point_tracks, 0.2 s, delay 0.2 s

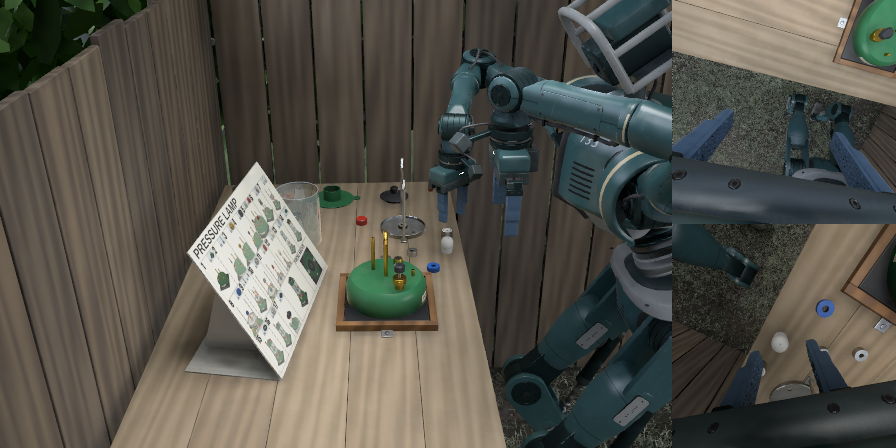R 269 -26 1720, 4 89 45, -77 31 -55, 50. L 281 -20 1232, 4 89 45, 3 -45 89, 110. Base. Camera 881, -4 -89 -45
0: (452.5, 163.8, 1.666)
1: (461.2, 207.3, 1.739)
2: (440.6, 216.5, 1.701)
10: (508.6, 143.2, 1.177)
11: (497.6, 194.6, 1.290)
12: (510.8, 229.1, 1.174)
base: (0.000, 0.000, 0.000)

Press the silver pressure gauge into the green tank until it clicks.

0: (448.8, 167.0, 1.758)
1: (456.5, 207.7, 1.834)
2: (438.3, 217.2, 1.792)
10: (508.6, 143.1, 1.178)
11: (497.6, 194.6, 1.290)
12: (510.8, 228.9, 1.174)
